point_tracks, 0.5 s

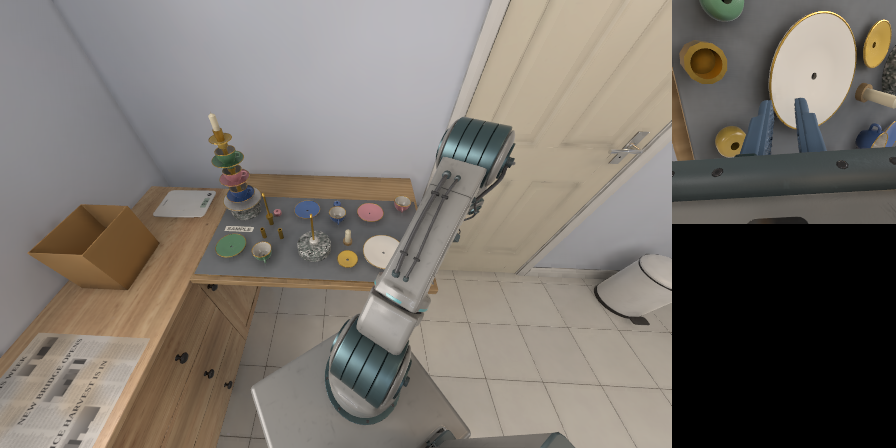R 255 61 844, -57 58 58, -82 -33 -48, 19. Base. Head -31 48. Camera 1553, 0 -67 -74
0: (437.0, 220.1, 0.775)
1: (412.6, 242.3, 0.854)
2: (404.9, 238.9, 0.835)
base: (0.000, 0.000, 0.000)
head: (-0.541, 0.831)

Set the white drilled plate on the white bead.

0: (436.5, 228.4, 0.806)
1: (409.3, 248.1, 0.876)
2: (403.0, 244.0, 0.854)
head: (-0.539, 0.831)
